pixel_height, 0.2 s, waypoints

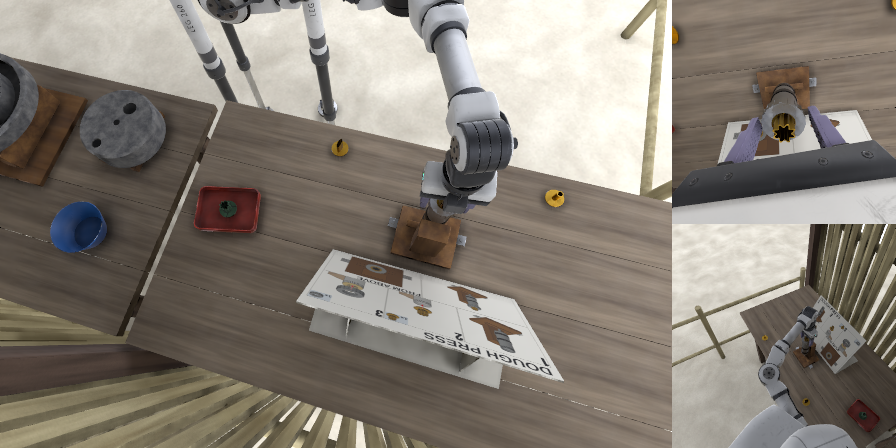R 162 695 242, -1 100 0, 99 1 -17, 65. Base. Camera 901, -6 96 28, 100 6 0

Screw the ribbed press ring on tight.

R444202206500444500500 B500500500
